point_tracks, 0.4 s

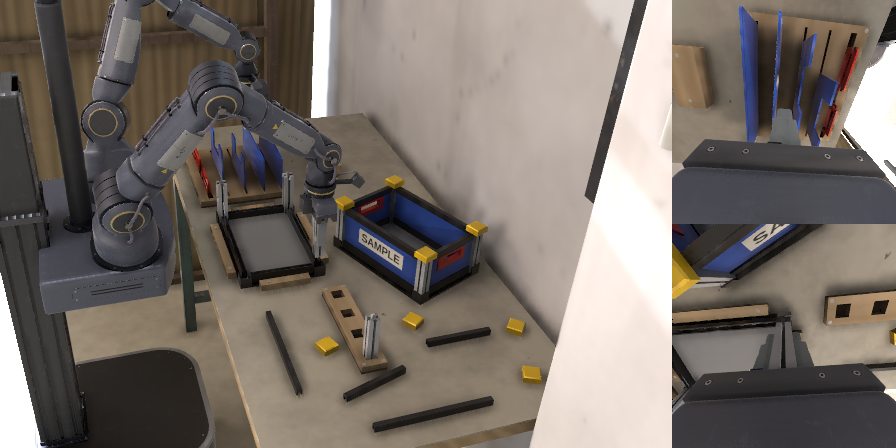R -40 30 1796, -4 84 54, 31 53 -79, 24. L -248 -280 2144, -5 84 54, -94 14 -30, 0. Base. Camera 1086, 4 -84 -54
0: (319.5, 191.7, 1.730)
1: (315.1, 230.8, 1.813)
2: (320.6, 240.9, 1.778)
10: (245.4, 82.5, 2.079)
11: (242.7, 123.1, 2.141)
12: (249.7, 122.4, 2.147)
base: (0.000, 0.000, 0.000)

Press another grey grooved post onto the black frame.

0: (319.0, 203.5, 1.747)
1: (316.0, 244.4, 1.820)
2: (318.5, 249.1, 1.804)
10: (245.4, 82.5, 2.079)
11: (242.6, 123.1, 2.141)
12: (249.7, 122.4, 2.147)
